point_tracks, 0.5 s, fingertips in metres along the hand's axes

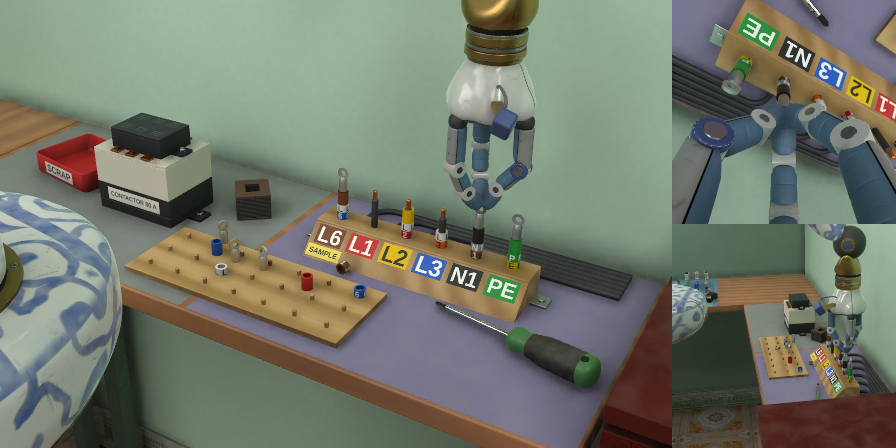R 153 -32 926, -1 88 48, -85 -26 46, 0, tips 0 -6 147, 6 4 148, -7 4 147. Base. Camera 1243, 1 -88 -48
0: (491.0, 84.1, 0.868)
1: (489.6, 195.2, 0.921)
2: (471.9, 190.6, 0.930)
3 thumb: (0.000, -0.006, 0.147)
4 index: (0.006, 0.004, 0.148)
5 middle: (-0.007, 0.004, 0.147)
base: (0.000, 0.000, 0.000)

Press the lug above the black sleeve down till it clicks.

0: (489.0, 101.8, 0.877)
1: (487.6, 210.9, 0.930)
2: (470.2, 206.2, 0.939)
3 thumb: (0.000, 0.001, 0.143)
4 index: (-0.003, -0.002, 0.142)
5 middle: (0.002, -0.001, 0.142)
